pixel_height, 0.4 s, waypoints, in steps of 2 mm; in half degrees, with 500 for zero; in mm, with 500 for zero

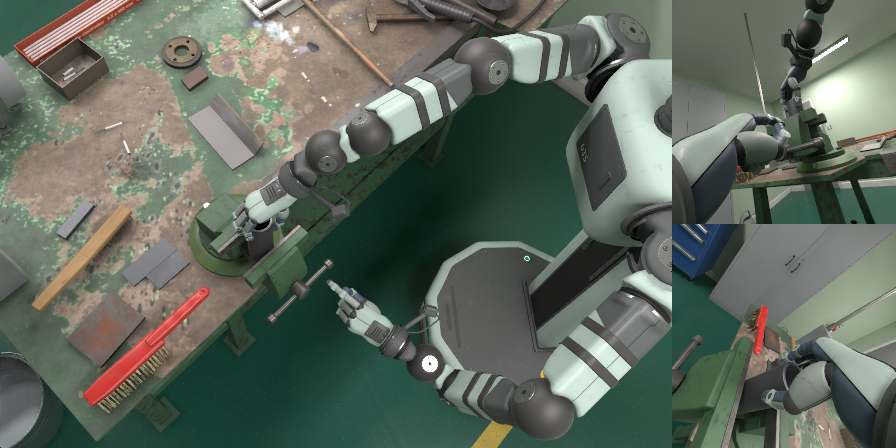R -85 967 457, -15 99 -8, -89 -17 -41, 37, tips 12 16 104, 17 63 105, 4 68 105, -11 66 102. L 63 1091 386, -60 35 72, 59 80 10, 0, tips 28 -66 79, 24 -92 102, 4 -34 53, -8 -32 49. Camera 2002, 4 90 44, 100 -5 0

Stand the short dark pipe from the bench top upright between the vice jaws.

R263228519500500500485t502535487i500481495m500489498r500494499 L341293456t500500500i500500500m500500500r500500500
